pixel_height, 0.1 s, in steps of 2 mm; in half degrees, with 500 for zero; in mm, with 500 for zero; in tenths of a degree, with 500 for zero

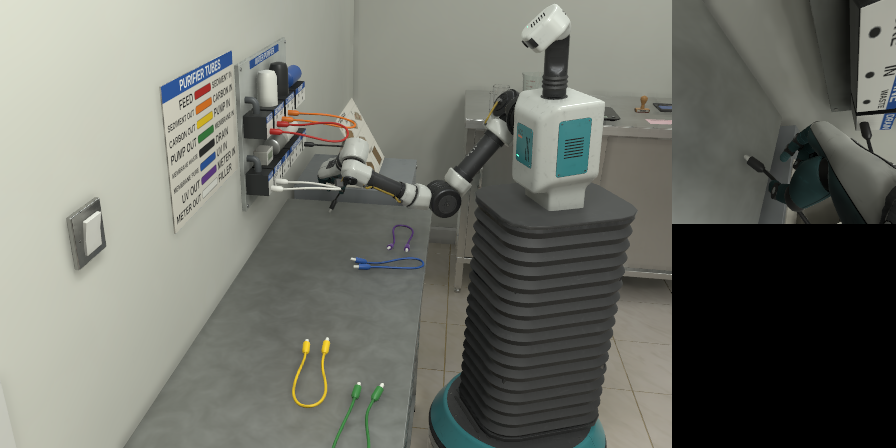R -1 762 2020, 21 83 52, -91 -3 41, 16, tips 15 25 124, 15 69 125, 6 44 74, -10 41 66, -21 39 59. Base. Camera 1668, 0 40 92, 100 0 0

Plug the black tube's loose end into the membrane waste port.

R332190452507519513499t500500500i500500500m500500500l500500500 B500500500
